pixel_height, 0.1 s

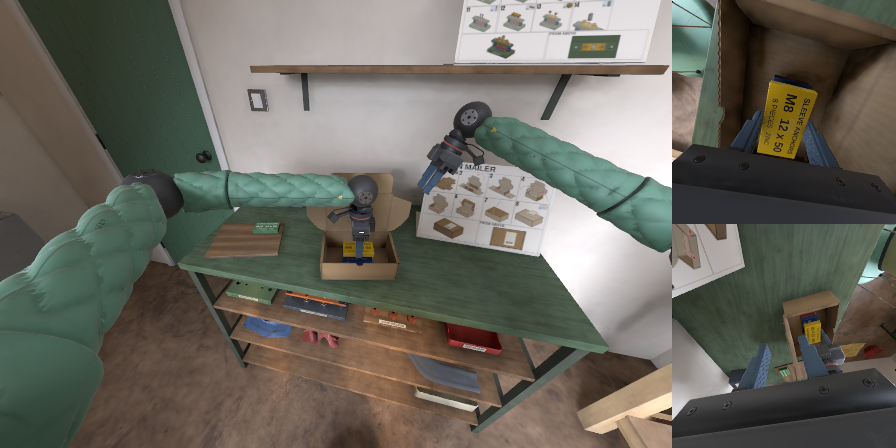R 276 314 639, -41 91 -2, -3 -4 -100, 41. L 72 495 555, 0 100 0, 1 0 100, 54. Base. Head 3 35. Camera 566, 0 58 81, 100 0 0

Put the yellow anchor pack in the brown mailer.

R423185252500500500500 L357250055500500500495 B500500500 E499500
